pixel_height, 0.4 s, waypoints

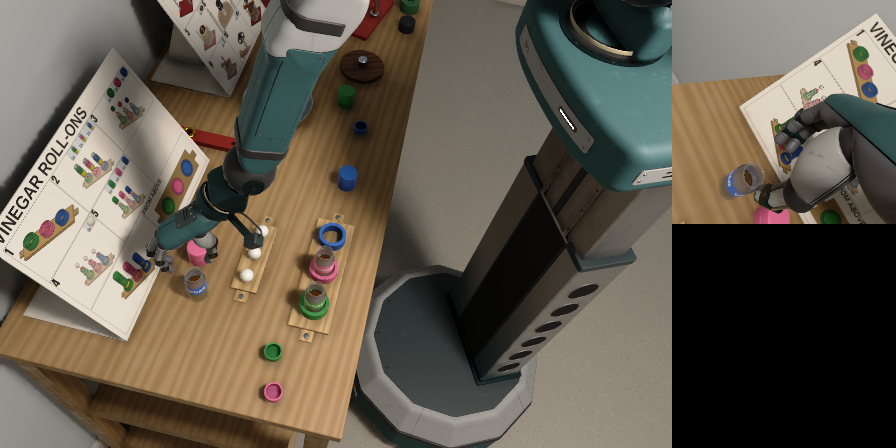R -178 863 475, 0 100 0, -98 0 -21, 49, tips 15 15 124, 24 79 126, 6 79 125. Base. Camera 987, 7 84 54, 100 -8 0

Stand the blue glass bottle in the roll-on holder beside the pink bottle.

R193275065500500500501t500500500i500500500m500500500 B500500500
